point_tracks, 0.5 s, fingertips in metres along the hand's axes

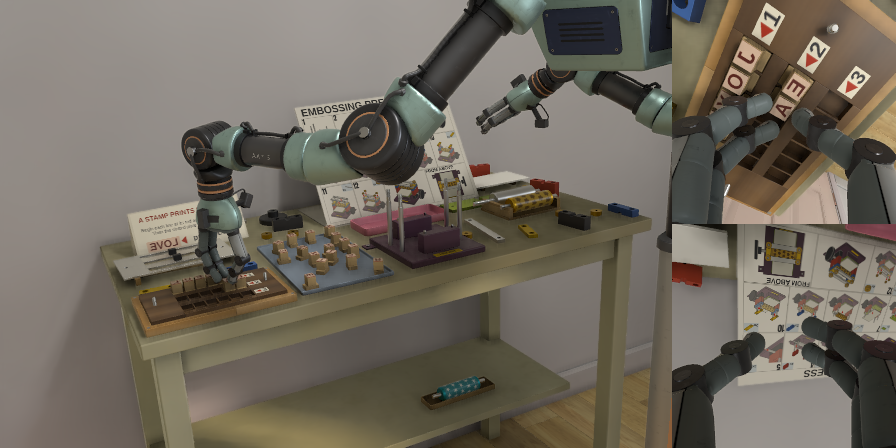R 357 -233 1576, -52 41 75, -72 24 -64, 29, tips 0 -24 146, 12 22 147, -12 22 147. L -194 88 1199, 5 93 37, 80 18 -57, 12, tips 0 15 145, 12 -17 147, -12 -11 145. Base. Camera 479, -7 -95 -30
0: (527.0, 93.8, 1.486)
1: (495.0, 120.9, 1.591)
2: (482.8, 124.0, 1.560)
3 thumb: (0.000, -0.024, 0.146)
4 index: (0.012, 0.022, 0.147)
5 middle: (-0.012, 0.022, 0.147)
10: (217.2, 209.3, 1.155)
11: (231.6, 275.1, 1.190)
12: (218.7, 271.0, 1.208)
13 thumb: (0.000, 0.015, 0.145)
14 index: (0.012, -0.017, 0.147)
15 middle: (-0.012, -0.011, 0.145)
base: (0.000, 0.000, 0.000)

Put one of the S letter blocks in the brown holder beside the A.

0: (527.0, 93.8, 1.486)
1: (495.0, 120.9, 1.591)
2: (482.9, 124.0, 1.560)
10: (248.2, 183.1, 1.223)
11: (262.2, 246.5, 1.254)
12: (247.2, 243.0, 1.275)
13 thumb: (0.000, 0.018, 0.146)
15 middle: (-0.012, -0.016, 0.146)
